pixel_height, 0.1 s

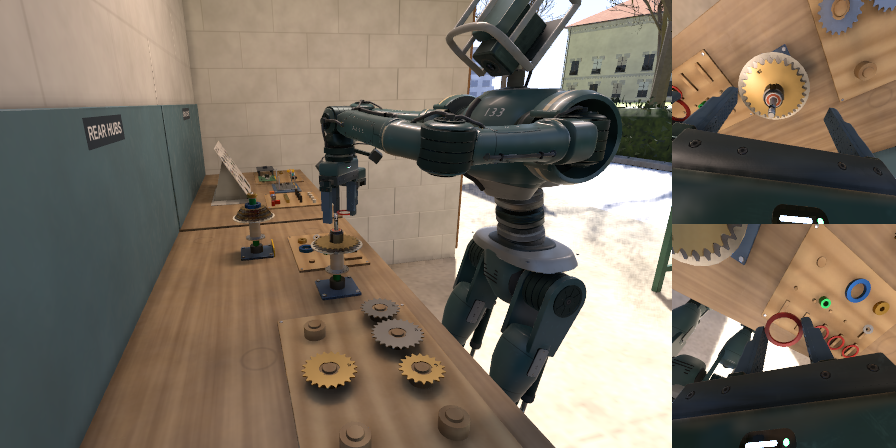R 19 294 1068, 0 100 0, -85 0 52, 44. L 4 250 890, -1 100 -1, -46 -1 -89, 110. Base. Camera 453, -1 30 95, 100 2 0

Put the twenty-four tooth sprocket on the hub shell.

R342199199500500500490 L348227178500502499500
